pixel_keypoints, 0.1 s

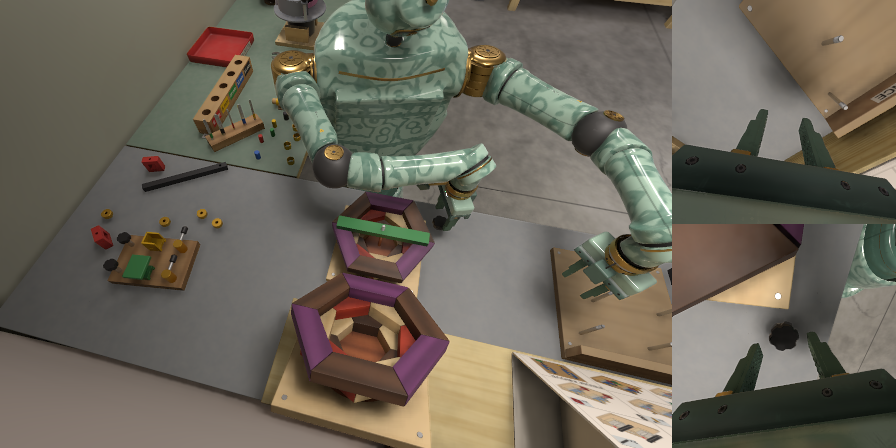R 288 -21 855, 1 50 87, -11 -86 49, 58. L 509 123 670, 0 50 86, 41 79 -46, 41. Base. Camera 790, -1 -50 -87

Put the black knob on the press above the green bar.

R617454523608511520600475519 L784551500 B500500500
